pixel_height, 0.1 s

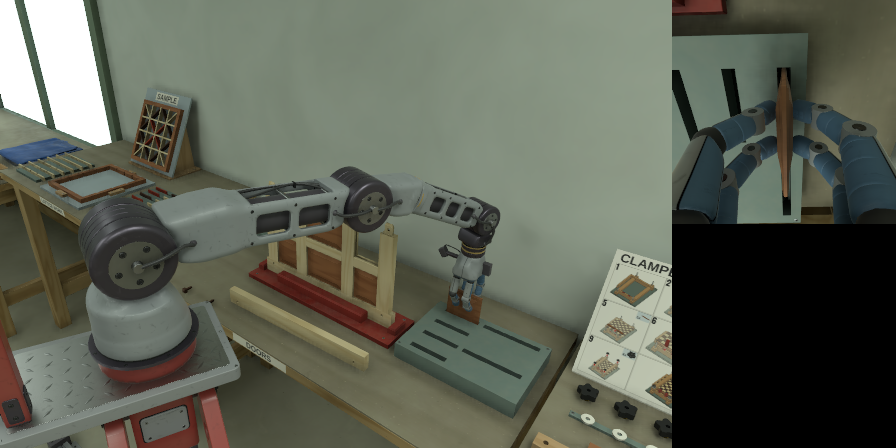R 348 778 1083, 0 100 0, 63 0 77, 9, tips 19 -12 147, 18 13 147, -18 13 146, -18 -12 146. Base. Camera 872, 0 45 89, 100 -1 0

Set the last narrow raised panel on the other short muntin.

R466290128500500500491t500512494i500483492m500484493r500516492 B500500500
